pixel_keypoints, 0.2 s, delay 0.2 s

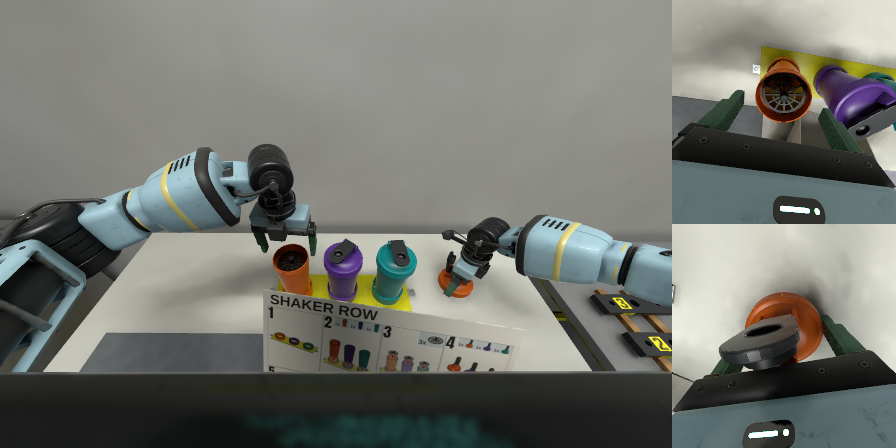R 365 174 683, 0 71 71, 69 -51 51, 95. L -111 57 526, 0 70 71, 100 6 -6, 104. Base. Camera 616, 0 -71 -71

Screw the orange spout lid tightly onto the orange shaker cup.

R638538470614592479626560469 L435481521476534513425541513 B500500500
